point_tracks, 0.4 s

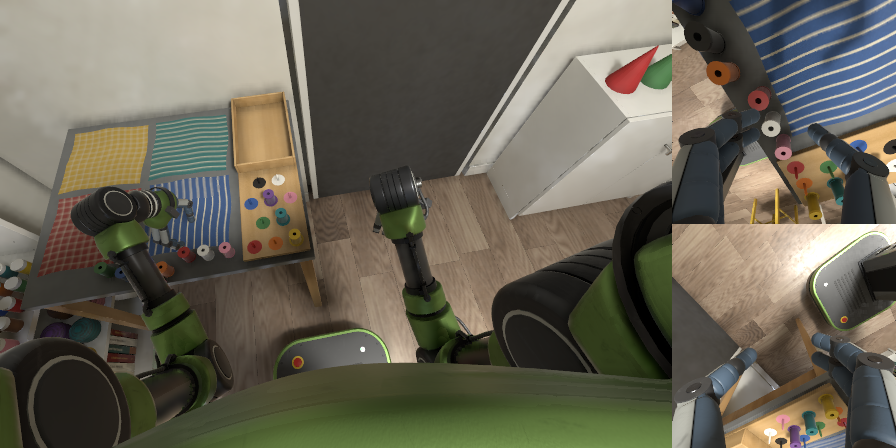R 127 -21 761, 0 44 90, -33 85 -41, 60, tips 0 -39 145, 12 38 146, -12 38 146. L -393 15 770, 1 44 90, 32 -85 41, 52, tips 0 35 146, 12 -35 147, -12 -34 147. Base. Camera 808, 0 -44 -90
0: (393.0, 189.1, 0.654)
1: (388.9, 201.8, 0.778)
2: (380.8, 228.1, 0.745)
3: (0.000, -0.039, 0.145)
4: (0.012, 0.038, 0.146)
5: (-0.012, 0.038, 0.146)
10: (157.1, 206.2, 0.663)
11: (189.6, 217.1, 0.785)
12: (174.7, 241.4, 0.755)
13: (0.000, 0.035, 0.146)
14: (0.012, -0.035, 0.147)
15: (-0.012, -0.034, 0.147)
base: (0.000, 0.000, 0.000)

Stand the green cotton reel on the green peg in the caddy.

0: (393.0, 189.1, 0.654)
1: (388.9, 201.7, 0.778)
2: (380.7, 228.2, 0.745)
3: (0.000, -0.040, 0.145)
4: (0.012, 0.039, 0.146)
5: (-0.012, 0.039, 0.146)
10: (105.3, 220.6, 0.648)
11: (145.5, 229.1, 0.771)
12: (129.9, 254.9, 0.740)
13: (0.000, 0.035, 0.145)
